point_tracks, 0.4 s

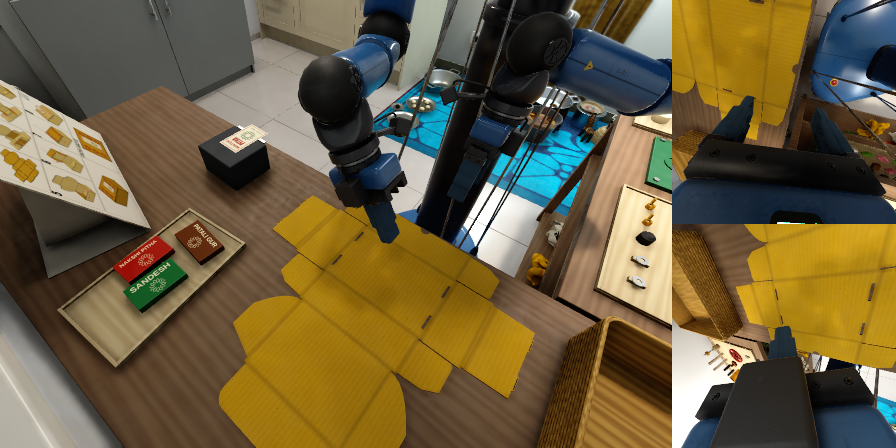R 81 12 492, 40 79 46, -68 -9 73, 0. L 234 -73 569, -17 75 63, 60 -43 68, 80. Base. Camera 1308, 2 -63 -78
0: (359.4, 163.0, 0.436)
1: (392.7, 231.7, 0.485)
2: (382.4, 230.3, 0.499)
10: (498.8, 118.0, 0.492)
11: (473.7, 173.4, 0.602)
12: (455.9, 192.8, 0.535)
base: (0.000, 0.000, 0.000)

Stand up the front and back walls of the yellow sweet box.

0: (357.9, 178.0, 0.458)
1: (389.9, 242.3, 0.506)
2: (380.1, 240.7, 0.521)
10: (491.6, 133.3, 0.514)
11: (468.6, 184.0, 0.624)
12: (450.9, 204.0, 0.557)
